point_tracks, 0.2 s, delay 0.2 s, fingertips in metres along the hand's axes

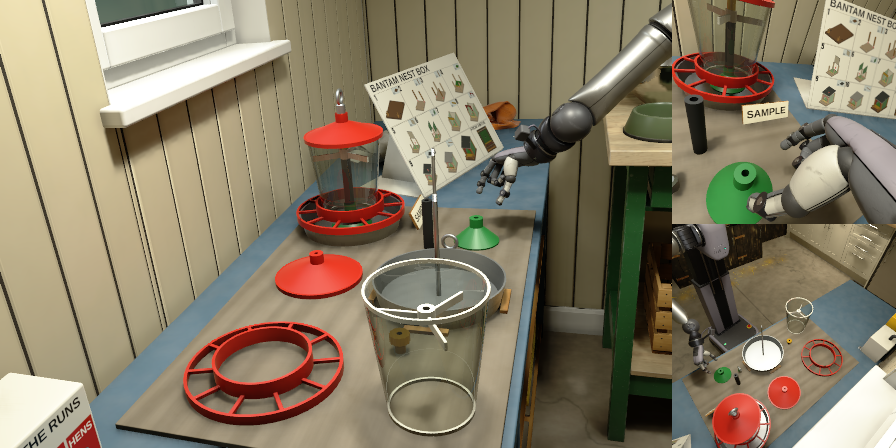R 298 -58 1268, -41 89 18, -34 -34 88, 37, tips 12 5 104, 13 73 105, 6 37 62, -8 34 55. Base. Camera 569, -10 -92 -39
0: (518.1, 135.7, 1.246)
1: (497.5, 197.3, 1.243)
2: (481.3, 188.4, 1.293)
3 thumb: (0.012, 0.005, 0.104)
4 index: (0.013, 0.073, 0.105)
5 middle: (0.006, 0.037, 0.062)
6 ring: (-0.008, 0.034, 0.055)
base: (0.000, 0.000, 0.000)

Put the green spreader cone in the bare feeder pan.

0: (514.9, 142.0, 1.249)
1: (493.4, 202.9, 1.248)
2: (479.2, 194.9, 1.293)
3 thumb: (0.012, 0.009, 0.104)
4 index: (0.012, 0.068, 0.105)
